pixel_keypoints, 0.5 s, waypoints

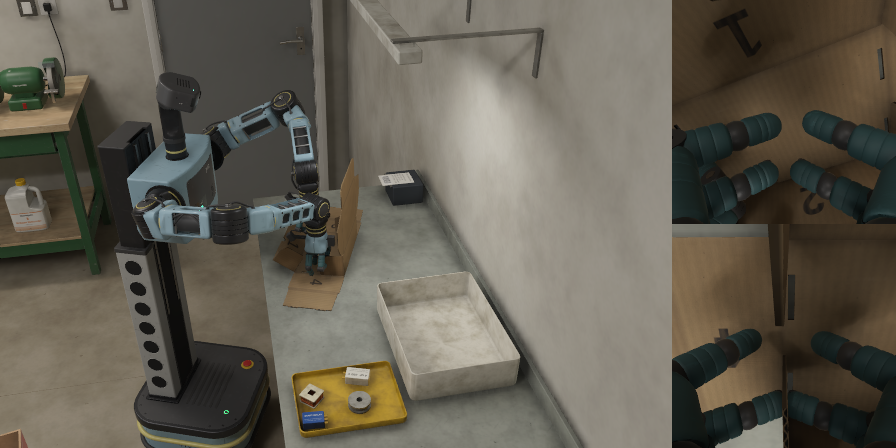R -51 137 2034, 4 85 53, 19 -53 83, 31, tips 19 -22 125, 19 25 120, -19 7 106, -19 -5 106. L -69 28 2118, 9 83 55, 53 -51 68, 12, tips 19 19 116, 19 -9 112, -19 -11 112, -19 12 114. Base. Camera 1222, -2 -85 -53

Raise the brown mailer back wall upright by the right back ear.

R480517500480575498485558502t500500500i500508506m500481483r500518482 L468464498480505501468518496t500506494i500484498m500487498r500513496 B500500500
